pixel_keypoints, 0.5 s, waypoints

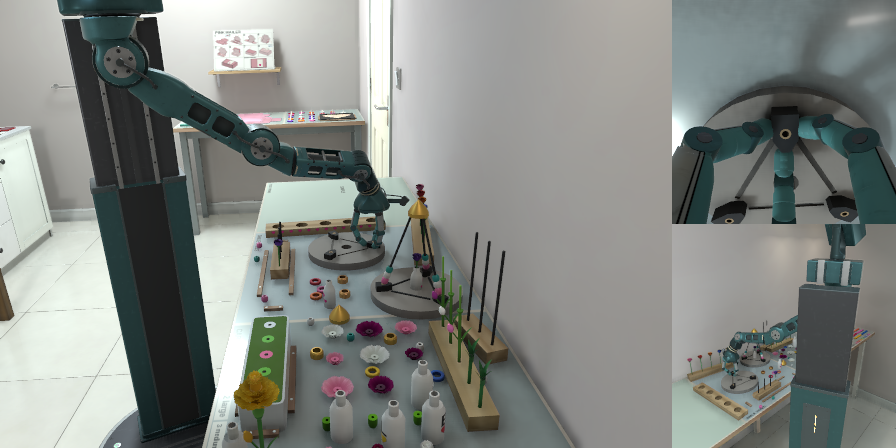R 101 49 1466, 2 95 32, -57 28 -77, 22, tips 0 -18 152, 18 10 153, -17 10 153. Base. Camera 620, -3 -93 -36

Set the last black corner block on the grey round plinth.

R534464500539520502529528498t500498500i501500500m499500500 B500500500
